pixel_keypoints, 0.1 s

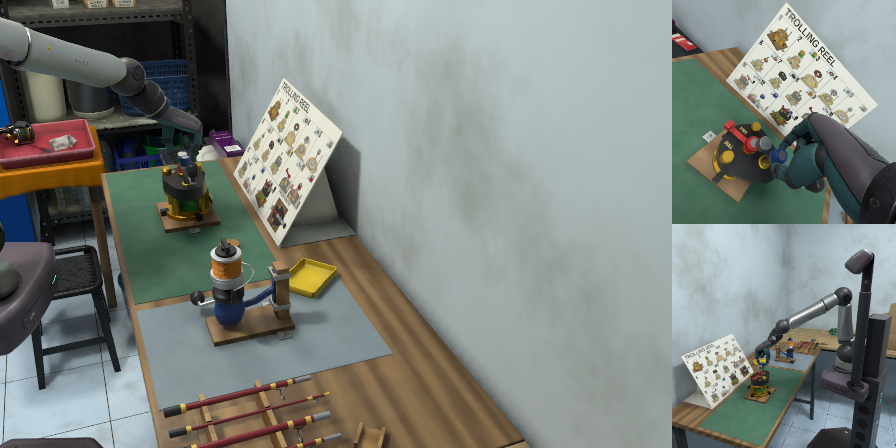R -345 -153 1550, -2 88 48, 85 -23 47, 13, tips 17 27 124, 15 66 127, 6 45 69, -10 42 62, -21 40 56. Base. Camera 794, 3 -88 -48

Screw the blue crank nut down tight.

R345324500341401499357397501t491499500i508500499m500500499r500500500l500500500 B500500500
